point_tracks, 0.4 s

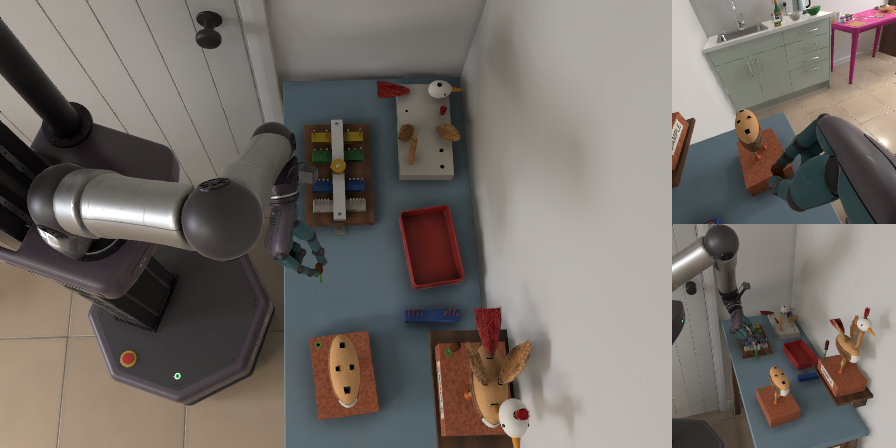R -36 77 1188, 61 59 52, -55 79 -25, 3, tips 15 33 124, 16 57 126, 6 45 63, -10 42 56, -22 42 51. Base. Camera 2178, 0 -31 -95
0: (271.6, 226.3, 1.126)
1: (318.7, 260.1, 1.191)
2: (311.8, 270.2, 1.186)
3: (0.015, 0.033, 0.124)
4: (0.016, 0.057, 0.126)
5: (0.006, 0.045, 0.063)
6: (-0.010, 0.042, 0.056)
7: (-0.022, 0.042, 0.051)
base: (0.000, 0.000, 0.000)

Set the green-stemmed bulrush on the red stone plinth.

0: (279.6, 276.0, 1.123)
1: (317.3, 319.7, 1.181)
2: (308.6, 326.7, 1.177)
3: (0.016, 0.044, 0.121)
4: (0.018, 0.046, 0.122)
6: (-0.011, 0.042, 0.056)
